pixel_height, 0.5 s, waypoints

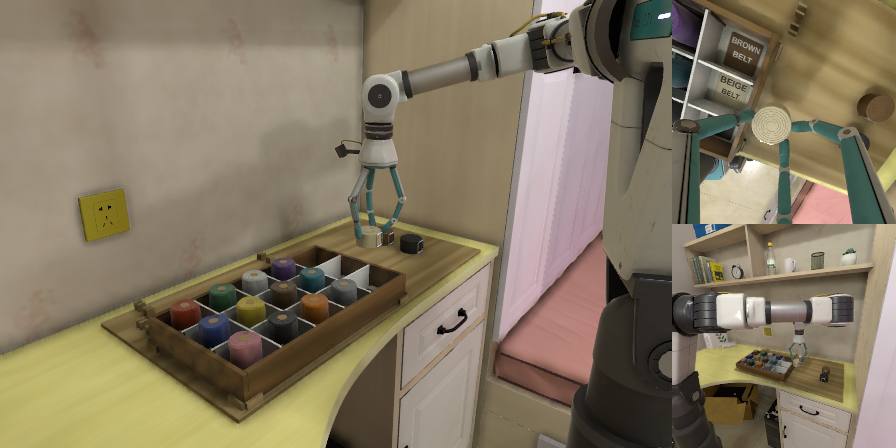R 89 376 1028, 0 100 0, 72 0 69, 43, tips 0 -52 199, 14 9 199, -13 8 199. Base. Camera 494, 0 34 94, 100 0 0

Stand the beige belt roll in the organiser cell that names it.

R347254085500487500485t500511499i490492496m509492497 B500500500
